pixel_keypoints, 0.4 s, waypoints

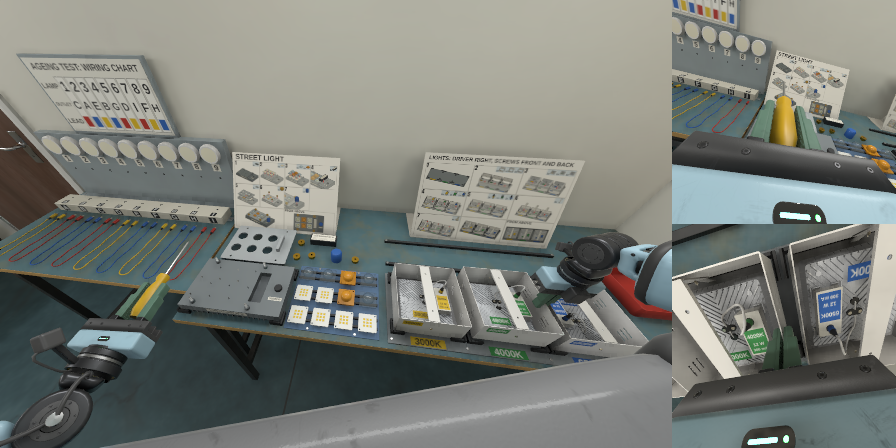R 543 209 594, 0 74 67, 99 9 -9, 2. L -381 138 468, 5 -67 74, 100 3 -4, 27. Base. Head -8 42. Camera 637, 0 -74 -67

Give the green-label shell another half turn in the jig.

R730582520696620517702620519 L273689502323596502313596499 B500500500 E499499
